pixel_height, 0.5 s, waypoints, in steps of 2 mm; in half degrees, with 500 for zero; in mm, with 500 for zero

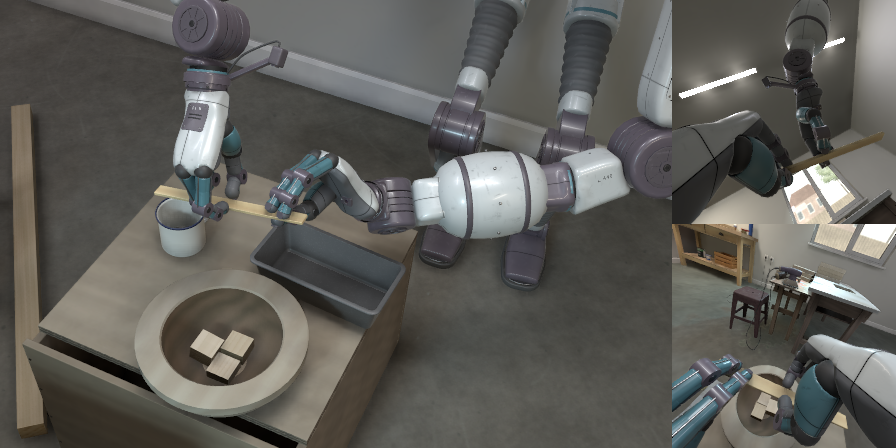R -118 844 856, 23 97 -10, -41 0 -91, 5, tips 24 38 134, 27 73 136, 8 56 79. L -37 831 837, -66 -3 -75, 9 99 -12, 0, tips 22 -47 153, 30 -67 154, 6 -68 154. Camera 1483, 4 71 70, 100 -5 0

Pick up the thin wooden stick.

R225205319500500500508t500494500i499506500m500501501 L280210326500500500500t502480492i499512495m500508496
